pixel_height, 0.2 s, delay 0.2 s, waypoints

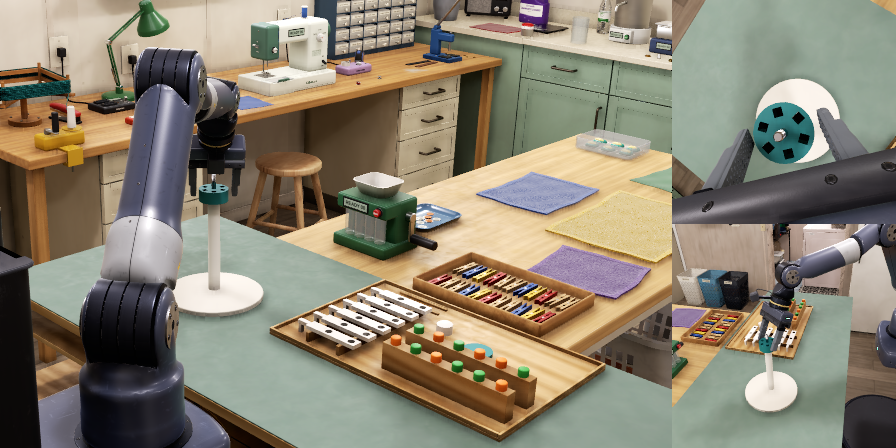R -215 638 1889, -8 91 40, 99 2 15, 69. Base. Camera 869, 1 35 94, 100 -4 0

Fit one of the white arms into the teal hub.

R213174261 B500500500
